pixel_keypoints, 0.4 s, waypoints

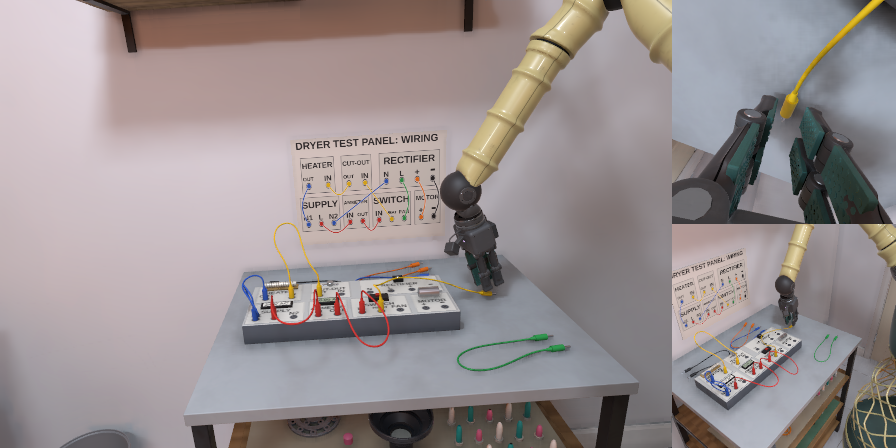R 356 126 1021, 38 86 35, -23 -28 93, 24. Camera 499, -6 -95 -30

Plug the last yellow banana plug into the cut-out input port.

R636524506654594506643583506
